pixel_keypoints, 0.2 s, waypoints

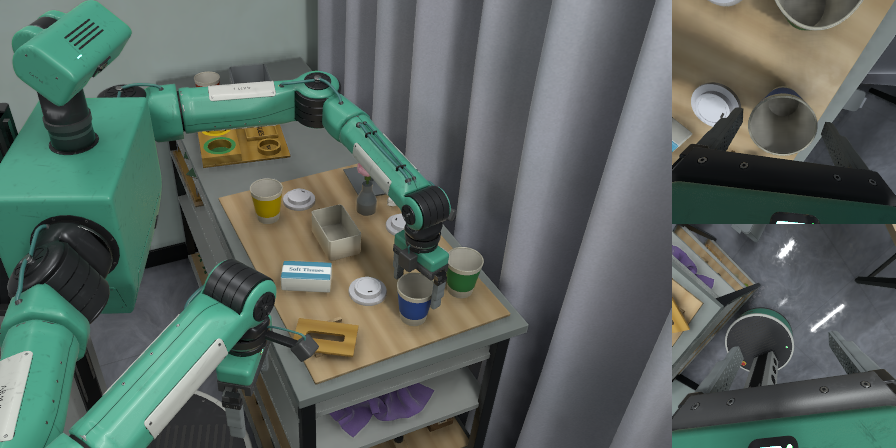R -126 250 996, -2 78 63, -19 61 -77, 110. L 168 131 1408, 0 77 63, 62 50 -61, 100. Base. Camera 1080, 1 -78 -63

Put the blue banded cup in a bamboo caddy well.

R408670500 L583533504599621504560574504 B500500499
